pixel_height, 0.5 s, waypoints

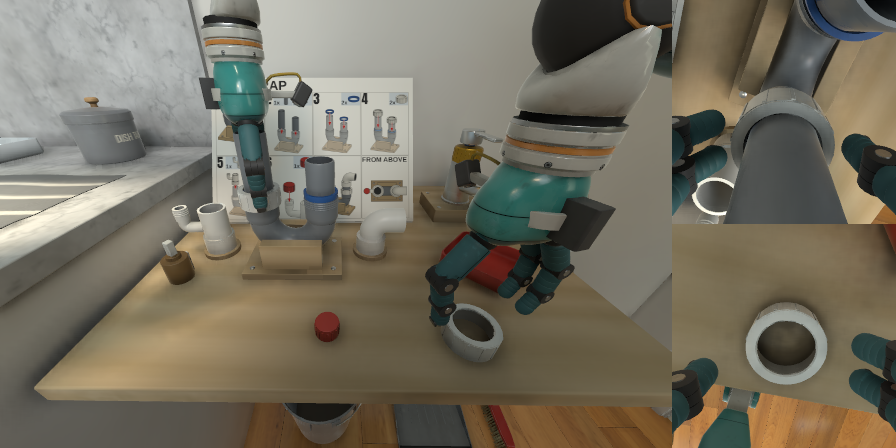R 151 197 171, 0 100 0, 97 0 25, 77, tips 0 -48 145, 12 47 147, -12 47 146. L -110 127 315, -1 100 -2, 32 -2 -95, 67, tips 0 43 145, 12 -42 147, -12 -42 146. Base. Head 1 31. Camera 256, 0 51 86, 100 0 0

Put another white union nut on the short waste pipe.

R480301059500500500501t500500500i500500500m500500500 L235110227504496494501i500500500m500500500 B500500500
